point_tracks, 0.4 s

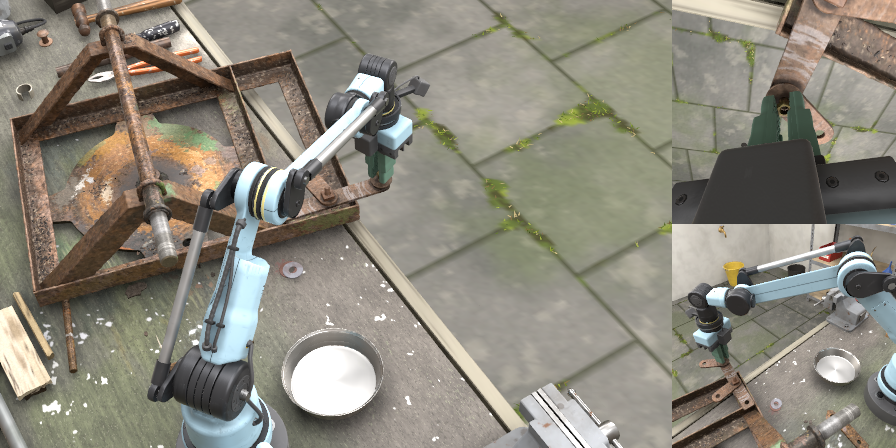R 74 -89 1657, 6 64 76, -79 -44 43, 12. Camera 1299, -6 -64 -76
0: (378.1, 116.8, 1.566)
1: (387.6, 173.5, 1.650)
2: (372.0, 165.4, 1.664)

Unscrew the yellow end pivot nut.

0: (378.0, 116.8, 1.566)
1: (391.2, 175.4, 1.647)
2: (368.4, 163.5, 1.668)
